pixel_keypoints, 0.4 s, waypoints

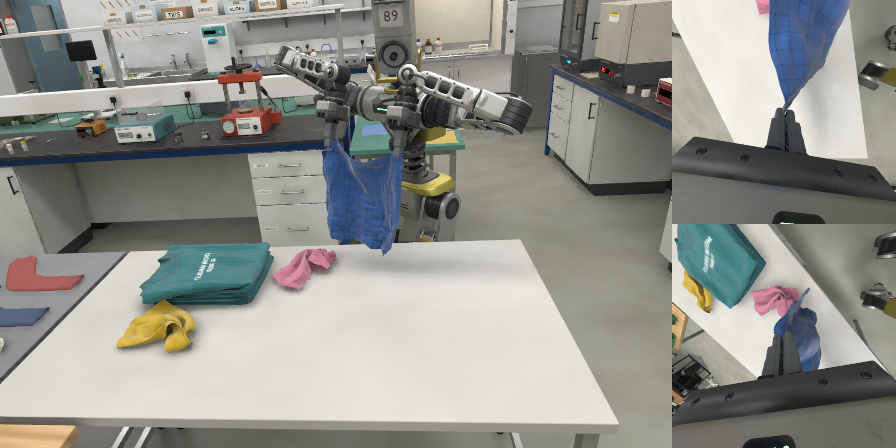R -22 -249 1502, -13 98 16, 61 -4 79, 2. L 173 -198 1355, -13 98 16, 61 -5 79, 2. Base. Camera 1571, -8 -90 -42

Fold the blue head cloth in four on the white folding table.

R497321499489378497495380502 L568328499563393497560392502 B490501411
